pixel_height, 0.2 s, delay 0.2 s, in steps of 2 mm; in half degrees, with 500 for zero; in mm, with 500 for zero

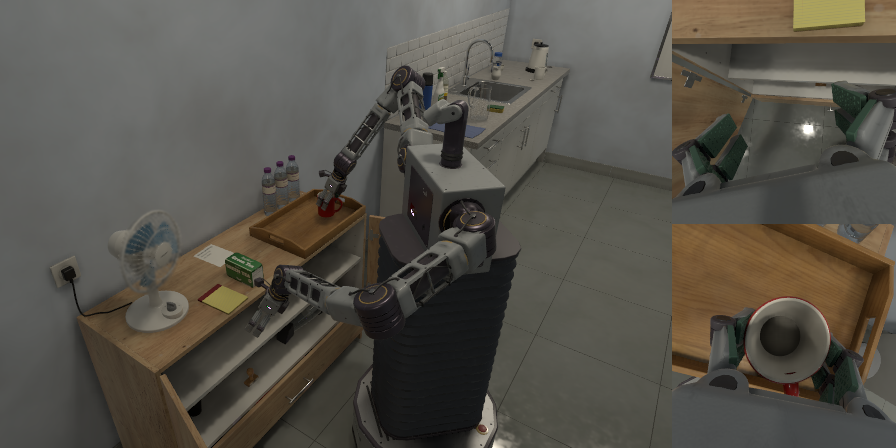R -39 1028 1916, -34 91 22, 54 -1 84, 77. L -251 1089 1206, -48 87 14, 27 -1 96, 112. Camera 1940, 0 51 86, 100 0 0

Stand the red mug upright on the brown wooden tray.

R329205438501500500490
